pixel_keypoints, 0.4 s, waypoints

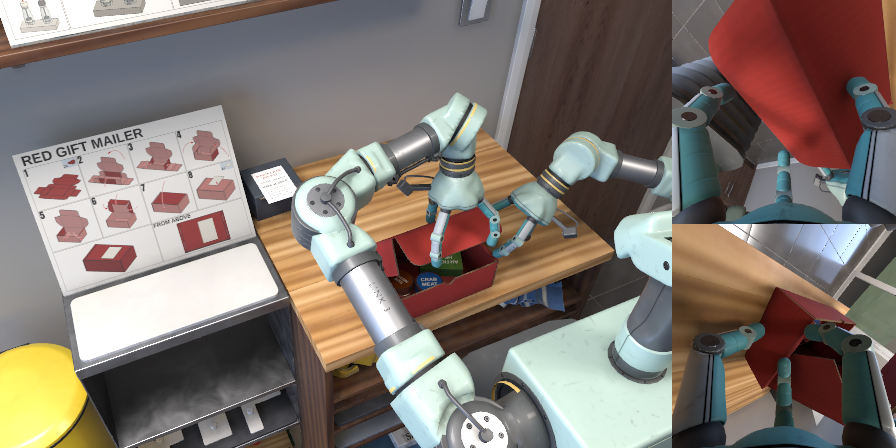R 330 41 1254, -59 73 34, -70 -26 -66, 51, tips 0 -34 147, 28 19 146, -28 17 147. L 218 29 1120, 8 81 57, -41 -50 76, 127, tips 0 82 146, 58 -34 147, -57 -33 147. Base. Camera 981, -1 -72 -69

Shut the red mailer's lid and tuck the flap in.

R697469503666538502649527505t500500500i503490500m500500500 L620444503599501495637553511t500498501i486509500m516510500 B500500500
